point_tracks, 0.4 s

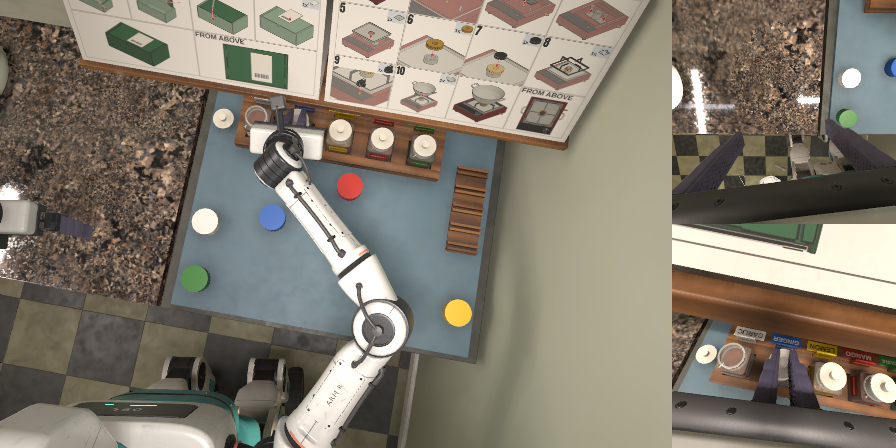R -80 -221 1040, 5 -49 87, 99 11 0, 14. L -507 12 884, -1 15 99, 100 2 0, 128. Base. Camera 1158, 1 -15 -99
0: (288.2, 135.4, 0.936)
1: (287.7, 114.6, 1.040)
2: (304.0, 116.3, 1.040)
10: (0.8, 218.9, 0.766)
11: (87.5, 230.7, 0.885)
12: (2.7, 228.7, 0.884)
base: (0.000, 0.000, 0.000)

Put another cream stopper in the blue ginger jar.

0: (287.9, 137.3, 0.942)
1: (291.1, 116.2, 1.046)
2: (300.7, 117.2, 1.046)
10: (0.7, 219.0, 0.765)
11: (87.5, 230.8, 0.884)
12: (2.7, 228.7, 0.884)
